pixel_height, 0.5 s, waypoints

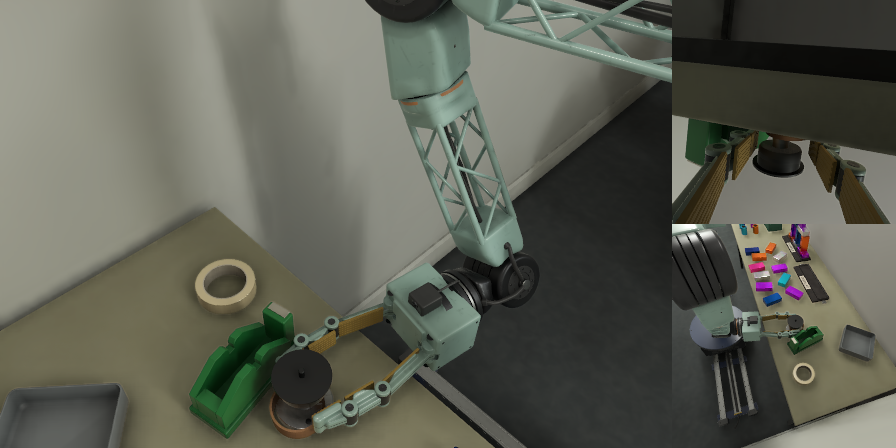R -36 696 384, -84 3 -54, 54 0 -84, 82. Camera 742, 0 71 70, 100 0 0

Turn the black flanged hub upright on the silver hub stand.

R311378056498502503499
